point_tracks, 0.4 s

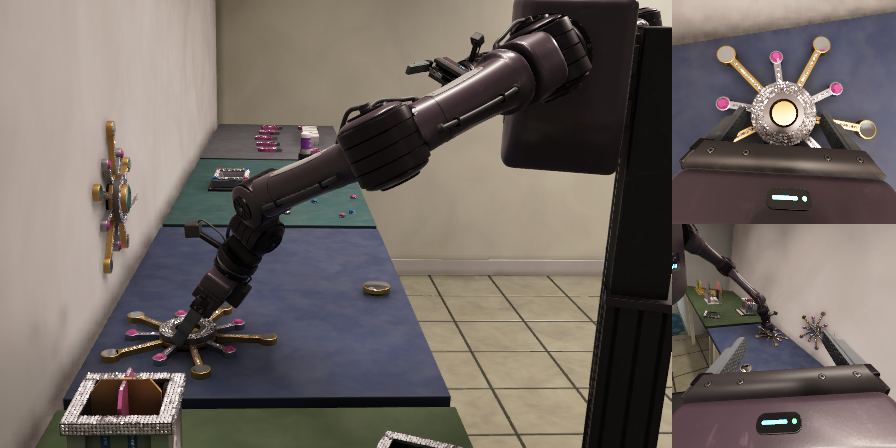R 210 -312 1678, -66 25 -71, -70 -55 45, 110. L -238 167 1274, -55 77 33, 21 -25 95, 106. Base. Camera 539, 3 -96 -27
0: (459.9, 75.0, 1.763)
1: (453.3, 95.2, 1.649)
2: (408.5, 67.6, 1.707)
10: (229.1, 269.3, 1.235)
11: (206.7, 309.5, 1.334)
12: (177.5, 337.8, 1.215)
base: (0.000, 0.000, 0.000)

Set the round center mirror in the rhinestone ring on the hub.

0: (460.0, 75.1, 1.763)
1: (453.4, 95.1, 1.649)
2: (408.6, 67.6, 1.707)
10: (232.2, 251.9, 1.231)
11: (206.8, 296.5, 1.316)
12: (184.2, 316.8, 1.225)
